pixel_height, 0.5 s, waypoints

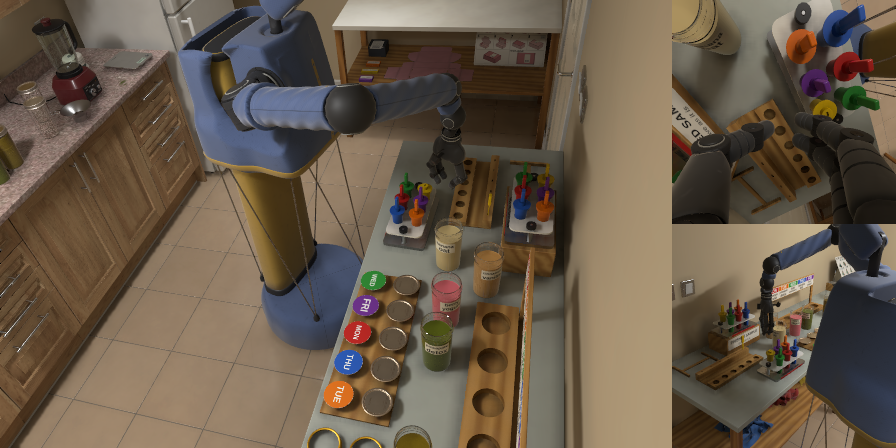R 230 1198 1468, -4 99 11, -67 -11 74, 24, tips 0 -24 177, 15 22 178, -15 22 178. Base. Camera 1397, -8 68 73, 99 11 0

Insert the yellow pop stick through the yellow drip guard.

R460178198500568500501t500500500i500500500m500500500
